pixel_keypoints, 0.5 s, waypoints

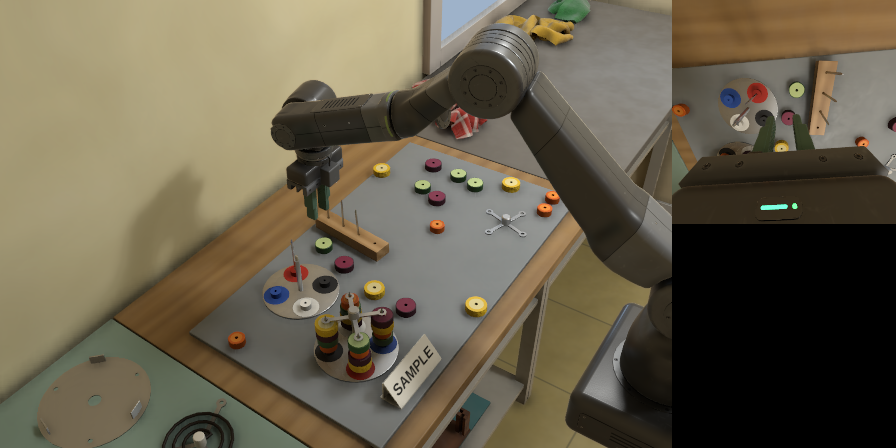R -35 -31 1363, 4 76 65, 60 -54 60, 24. Base. Camera 983, -6 -77 -63

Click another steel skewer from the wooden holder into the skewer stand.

R516382533512466531525449530 B500500500
